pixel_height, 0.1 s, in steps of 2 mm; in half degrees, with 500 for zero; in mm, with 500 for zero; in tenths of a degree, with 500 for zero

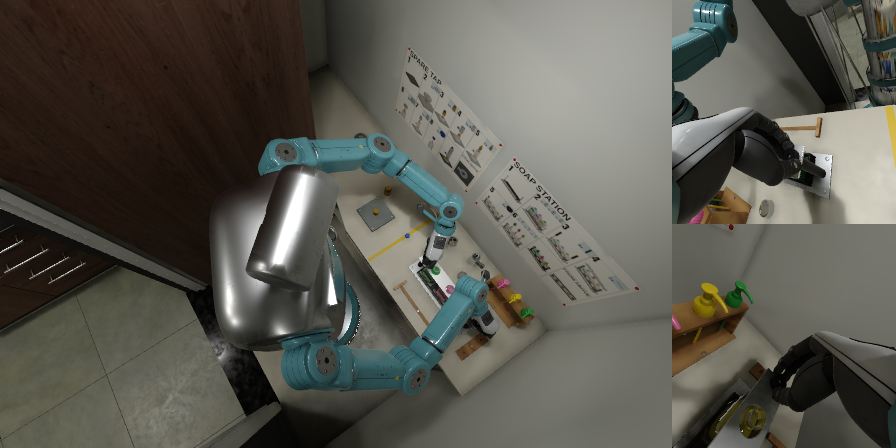R 431 1183 93, 0 100 0, 62 0 -78, 15, tips 10 33 123, 24 62 125, 6 64 125. L 290 1183 314, 0 100 0, 21 0 98, 15, tips 20 -33 123, 24 -64 125, 6 -61 124. Base. Camera 2169, -2 94 34, 100 2 0

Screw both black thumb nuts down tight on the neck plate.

R476322493500521500485t510523491i498488496m499486494 L426255493501520500485t495479492i498514495m500509496 B500500500
